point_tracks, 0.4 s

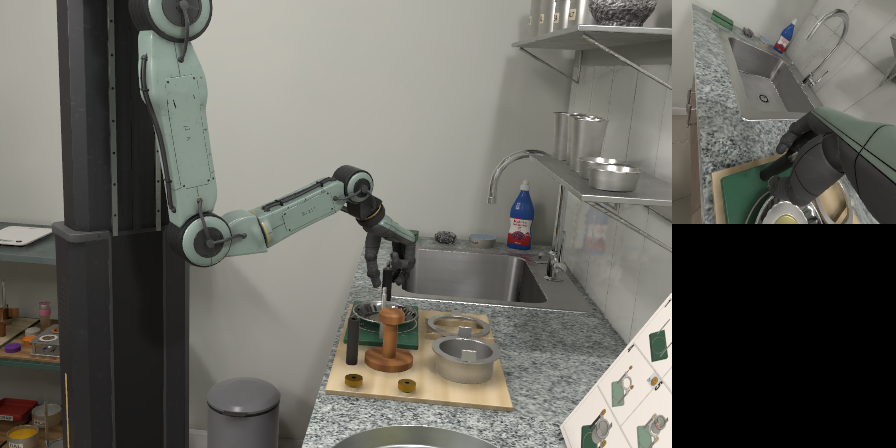R 115 123 1607, -3 97 22, 80 -11 58, 37, tips 20 28 148, 31 84 150, 9 84 150, -14 48 79. Base. Camera 1466, 5 -97 -22
0: (387.9, 225.7, 1.580)
1: (376.1, 279.1, 1.591)
2: (395.2, 275.2, 1.624)
3: (0.020, 0.028, 0.148)
4: (0.031, 0.084, 0.150)
5: (0.009, 0.084, 0.150)
6: (-0.014, 0.048, 0.079)
base: (0.000, 0.000, 0.000)

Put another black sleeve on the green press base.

0: (389.5, 201.1, 1.568)
1: (377.5, 255.1, 1.579)
2: (397.0, 251.5, 1.612)
5: (0.008, 0.084, 0.150)
6: (-0.014, 0.049, 0.080)
